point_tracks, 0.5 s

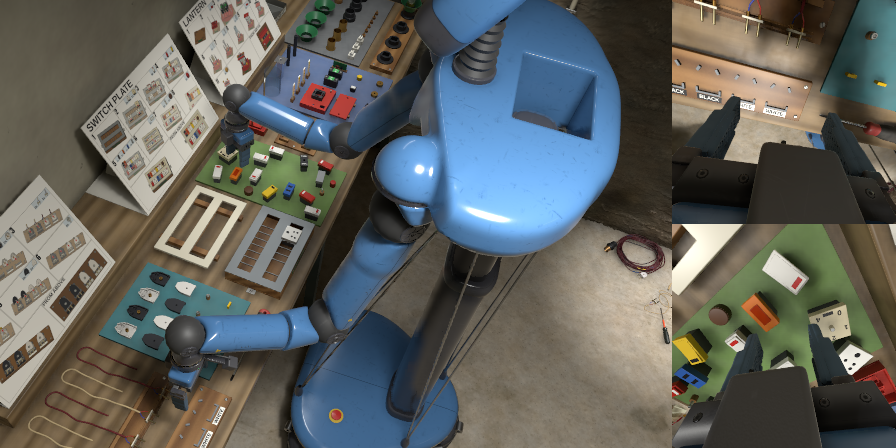R -288 -199 1927, -11 61 79, -67 -63 39, 53. L -316 349 1438, -12 60 79, 28 -74 61, 94. Base. Camera 1508, 11 -60 -79
0: (236.1, 125.3, 1.833)
1: (244.2, 162.4, 1.913)
2: (228.9, 147.6, 1.941)
10: (187.2, 358.3, 1.343)
11: (201.1, 360.0, 1.473)
12: (179.4, 406.4, 1.403)
base: (0.000, 0.000, 0.000)

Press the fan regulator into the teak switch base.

0: (226.0, 115.2, 1.866)
1: (236.1, 150.7, 1.950)
2: (217.2, 138.7, 1.971)
10: (187.4, 358.3, 1.344)
11: (201.3, 359.9, 1.473)
12: (179.6, 406.4, 1.403)
